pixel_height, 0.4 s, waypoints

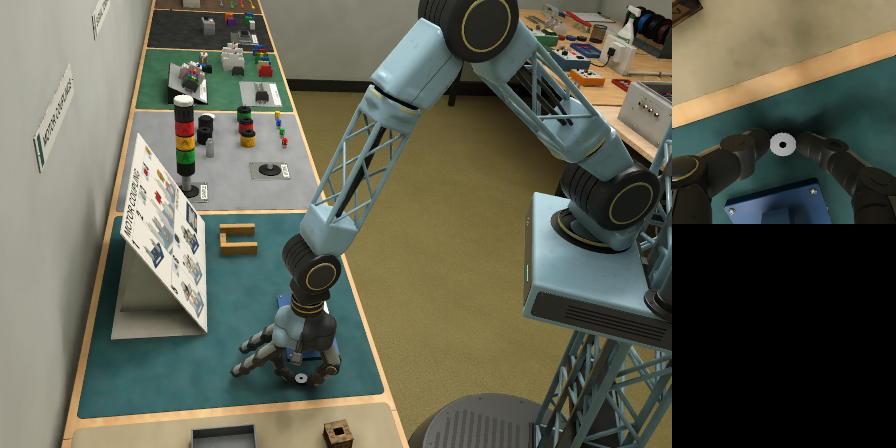R 25 907 835, 1 100 0, -98 1 19, 22, tips 0 -25 175, 30 120 161, 0 21 177, -30 123 158. Camera 930, 6 55 83, 99 -10 0

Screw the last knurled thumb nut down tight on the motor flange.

R300370035500500500482t500510497i500488509m500487496r500486511
